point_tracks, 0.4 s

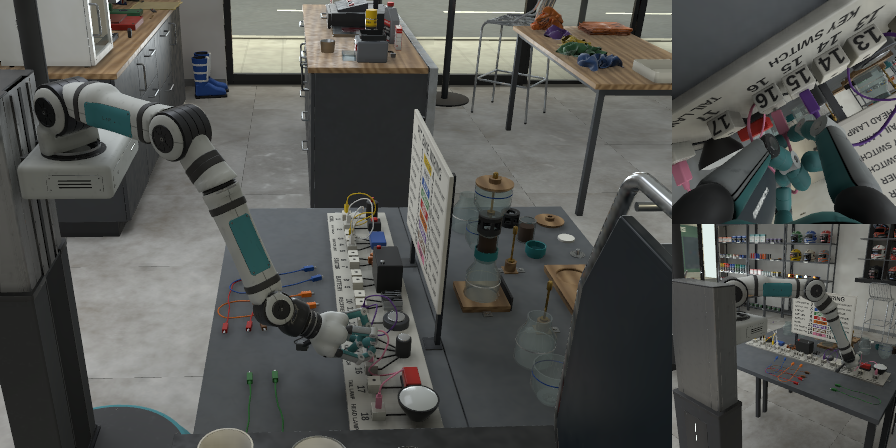R 75 280 1608, 81 41 41, 53 -82 -22, 38, tips 0 28 100, 9 7 139, 16 21 108, -16 21 108, -7 6 138. Base. Camera 1022, 2 -90 -44
0: (324.6, 330.5, 1.558)
1: (361.9, 360.0, 1.615)
2: (376.2, 339.4, 1.602)
3: (0.000, 0.028, 0.100)
4: (0.009, 0.007, 0.139)
5: (0.016, 0.021, 0.108)
6: (-0.016, 0.021, 0.108)
7: (-0.007, 0.006, 0.138)
base: (0.000, 0.000, 0.000)

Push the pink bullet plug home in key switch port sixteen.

0: (324.2, 335.3, 1.563)
1: (360.5, 364.1, 1.622)
2: (375.0, 343.6, 1.610)
4: (-0.003, -0.001, 0.135)
5: (0.016, 0.022, 0.109)
6: (-0.016, 0.022, 0.109)
7: (0.002, -0.002, 0.135)
